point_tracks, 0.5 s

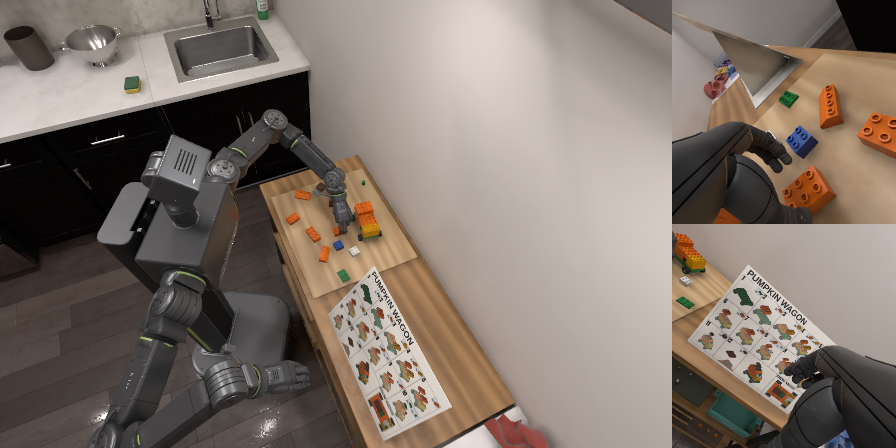R -124 363 856, -2 55 84, 94 -26 20, 81, tips 13 -10 103, 18 89 104, 3 90 105, -11 90 102, -24 88 86. L 14 9 1427, -1 58 81, -34 -77 54, 44, tips 13 -11 104, 20 -67 105, 5 -68 105, -8 -34 55, -18 -33 50. Base. Camera 2068, 2 -55 -83
0: (276.8, 365.1, 0.755)
1: (261.6, 383.7, 0.846)
2: (302.9, 368.9, 0.866)
3: (0.013, -0.010, 0.103)
4: (0.018, 0.089, 0.104)
5: (0.003, 0.090, 0.105)
6: (-0.011, 0.090, 0.102)
7: (-0.024, 0.088, 0.086)
10: (339.1, 206.5, 1.329)
11: (335.8, 219.1, 1.444)
12: (341.3, 231.6, 1.409)
13: (0.013, -0.011, 0.104)
14: (0.020, -0.067, 0.105)
15: (0.005, -0.068, 0.105)
16: (-0.008, -0.034, 0.055)
17: (-0.018, -0.033, 0.050)
base: (0.000, 0.000, 0.000)

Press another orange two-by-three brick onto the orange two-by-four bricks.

10: (338.7, 210.7, 1.349)
11: (336.0, 223.9, 1.461)
12: (340.4, 234.0, 1.432)
13: (0.013, -0.017, 0.104)
14: (0.020, -0.060, 0.105)
15: (0.005, -0.060, 0.105)
